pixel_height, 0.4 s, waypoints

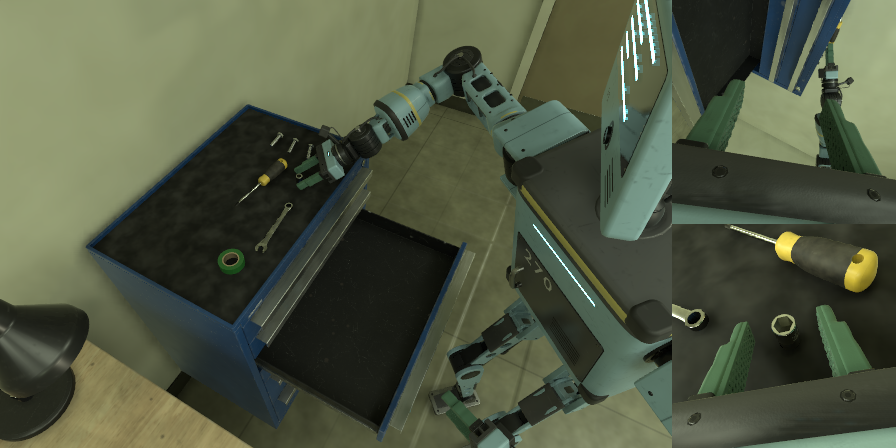R -101 834 850, -85 50 -15, -17 0 99, 52. L 222 858 242, -50 27 82, -28 -95 15, 63. Camera 1152, 0 77 63, 100 0 0

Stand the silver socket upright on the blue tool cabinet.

R317161366500501500521 L451406295
